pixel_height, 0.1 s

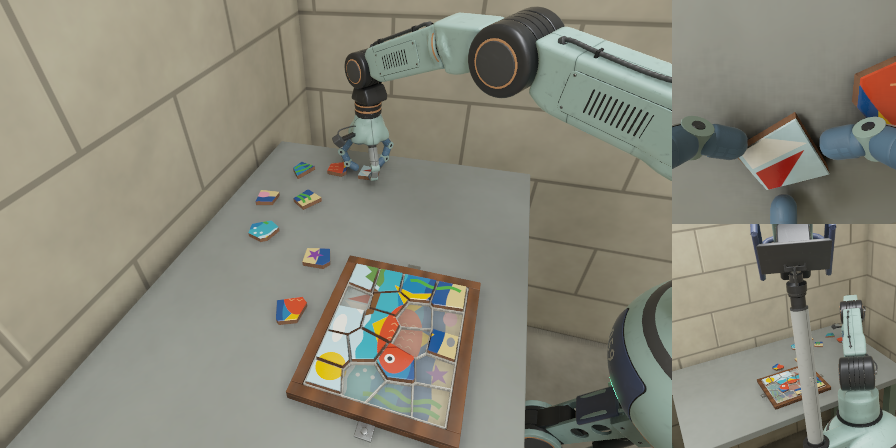R 49 567 880, 0 100 -2, -17 2 99, 51, tips 0 -33 134, 29 16 134, -29 17 134. Base. Camera 580, -3 64 77, 100 5 0

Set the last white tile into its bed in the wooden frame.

R367172007500500500501t500500500i500501499m499500500 B500500500
